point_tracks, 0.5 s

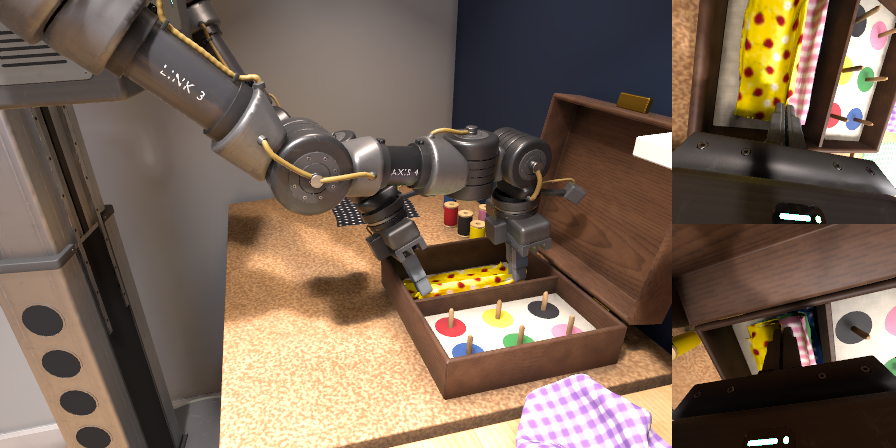R 301 79 747, 22 84 50, 19 47 -86, 2. L 140 100 724, 47 85 21, 16 15 -97, 2. Camera 461, -6 -90 -44
0: (515.1, 208.7, 0.686)
1: (512.7, 266.6, 0.756)
2: (519.9, 273.9, 0.737)
10: (388.5, 221.1, 0.698)
11: (424.1, 286.8, 0.714)
12: (419.4, 282.9, 0.735)

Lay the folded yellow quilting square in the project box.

0: (515.0, 208.6, 0.686)
1: (511.4, 265.3, 0.759)
2: (521.1, 275.3, 0.734)
10: (388.4, 221.1, 0.699)
11: (425.8, 288.1, 0.706)
12: (417.7, 281.5, 0.742)
